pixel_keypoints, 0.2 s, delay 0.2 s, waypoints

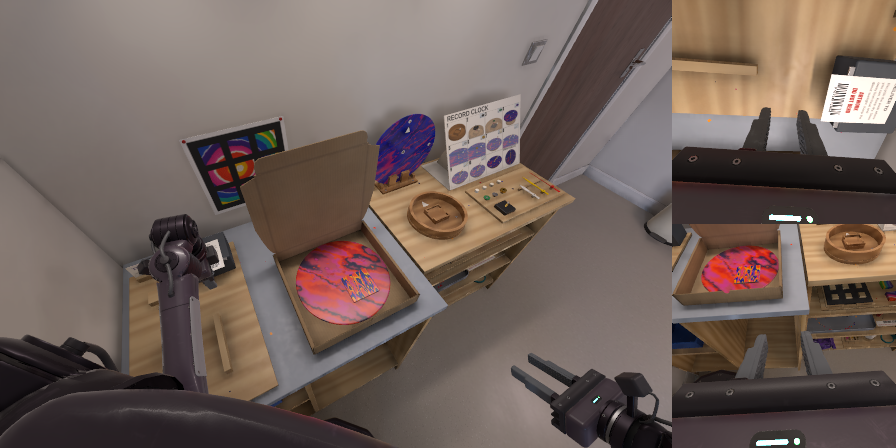R 368 276 525, -38 -17 91, 88 -35 30, 38. L -330 143 715, -3 60 80, -44 -72 53, 30. Base. Head 17 49. Camera 1580, 0 -66 -75

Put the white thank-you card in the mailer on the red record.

R767789501679723501699701500 L300511567323541552324562550 B500500500
